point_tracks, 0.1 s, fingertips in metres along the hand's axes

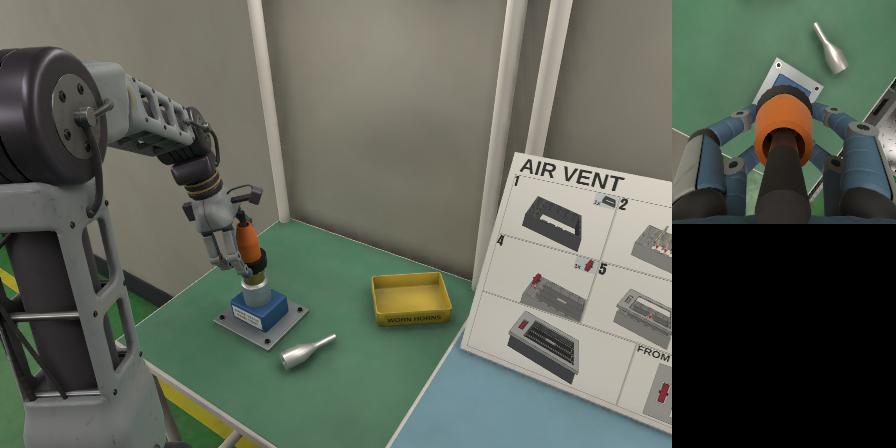R -174 65 890, 28 81 52, -5 56 -83, 51, tips 18 -33 147, 18 34 147, -18 6 139, -18 -6 139. Camera 684, -6 -83 -55
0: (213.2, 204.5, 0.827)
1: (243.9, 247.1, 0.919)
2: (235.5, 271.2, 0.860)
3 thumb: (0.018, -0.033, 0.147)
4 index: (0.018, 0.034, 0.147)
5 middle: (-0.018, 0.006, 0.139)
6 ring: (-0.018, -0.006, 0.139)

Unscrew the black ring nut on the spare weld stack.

0: (212.7, 203.4, 0.826)
1: (244.4, 246.0, 0.918)
2: (234.4, 270.5, 0.859)
3 thumb: (0.019, -0.033, 0.147)
5 middle: (-0.018, 0.009, 0.140)
6 ring: (-0.018, -0.009, 0.140)
